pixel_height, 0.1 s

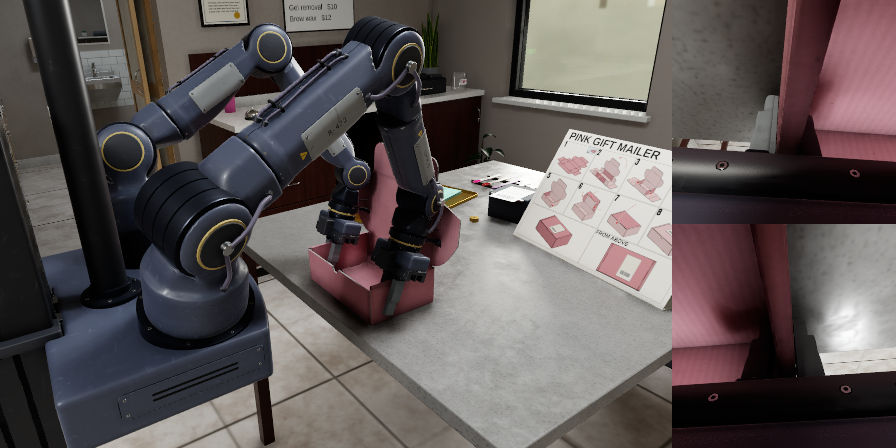R 75 516 857, -31 93 -19, 52 0 -85, 15. L -39 525 1053, -29 94 -17, 52 0 -85, 9. Base. Camera 545, -1 37 93, 100 4 0

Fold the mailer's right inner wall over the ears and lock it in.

R385305030500500500498 L326267017498500503499 B500500500
